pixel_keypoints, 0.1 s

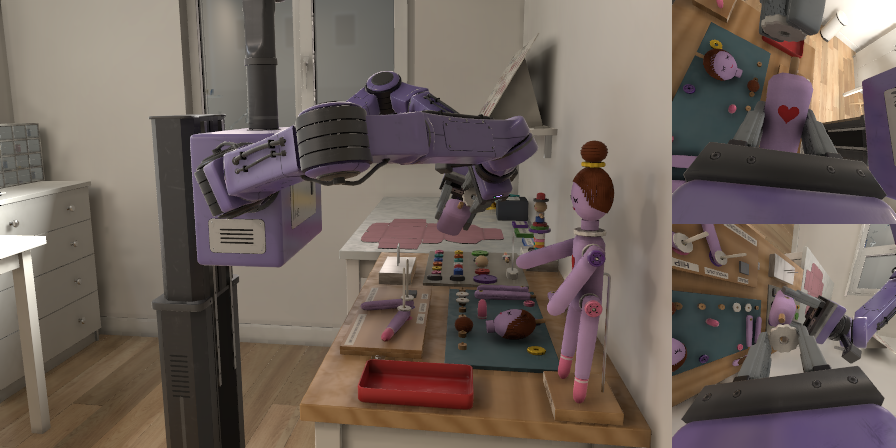R 264 -53 1195, -5 36 93, -20 -92 35, 39. L 242 -14 1287, -36 76 -54, -93 -36 10, 51. Base. Camera 438, -2 -98 -19

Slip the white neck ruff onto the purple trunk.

R646420504631468509628454498 L630425500602480500630495500 B500500500
